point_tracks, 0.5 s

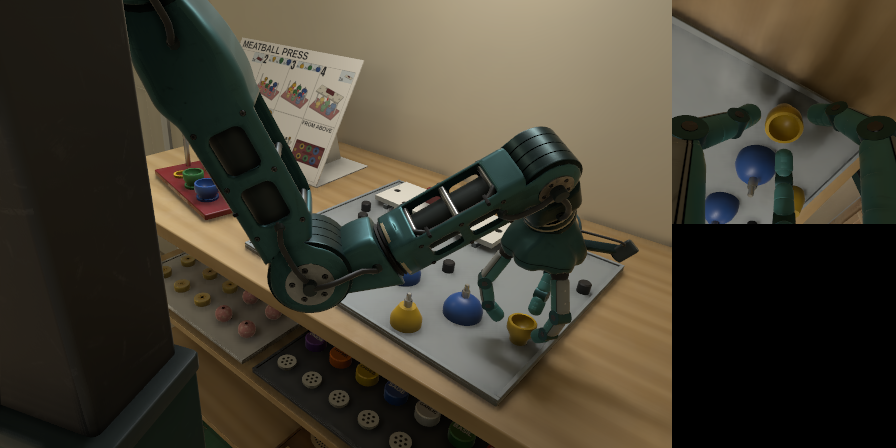R 253 123 678, -4 88 47, -72 30 -63, 50, tips 0 -33 153, 29 17 152, -29 17 152. Base. Camera 468, 3 -88 -47
0: (544.2, 237.0, 0.622)
1: (535.6, 304.4, 0.700)
2: (510.5, 326.0, 0.656)
3: (0.000, -0.033, 0.153)
4: (0.029, 0.017, 0.152)
5: (-0.029, 0.017, 0.152)
base: (0.000, 0.000, 0.000)

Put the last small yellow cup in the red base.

0: (541.4, 243.8, 0.627)
1: (532.4, 310.7, 0.703)
2: (509.5, 330.8, 0.663)
3: (0.000, -0.028, 0.153)
4: (0.026, 0.015, 0.152)
5: (-0.026, 0.015, 0.152)
